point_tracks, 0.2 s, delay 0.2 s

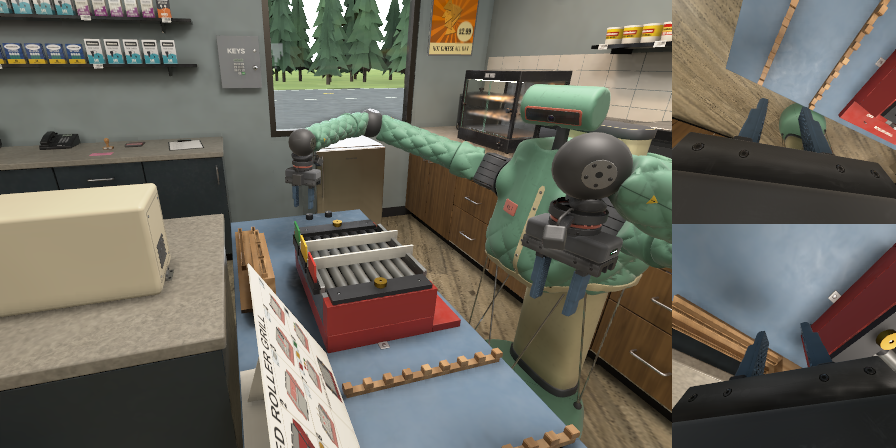R -111 -68 1250, -1 93 37, 92 15 -35, 44. L 337 115 568, 0 92 40, -50 -35 79, 42. Base. Camera 613, 0 -92 -40
0: (301.9, 168.5, 1.206)
1: (294.3, 201.9, 1.261)
2: (311.0, 204.3, 1.239)
10: (572.1, 226.5, 0.520)
11: (533.5, 287.3, 0.593)
12: (572.3, 307.5, 0.544)
base: (0.000, 0.000, 0.000)

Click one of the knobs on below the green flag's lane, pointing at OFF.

0: (305.2, 171.7, 1.325)
1: (299.2, 201.2, 1.388)
2: (311.3, 205.2, 1.350)
10: (572.0, 226.3, 0.520)
11: (533.5, 287.2, 0.593)
12: (572.3, 307.4, 0.544)
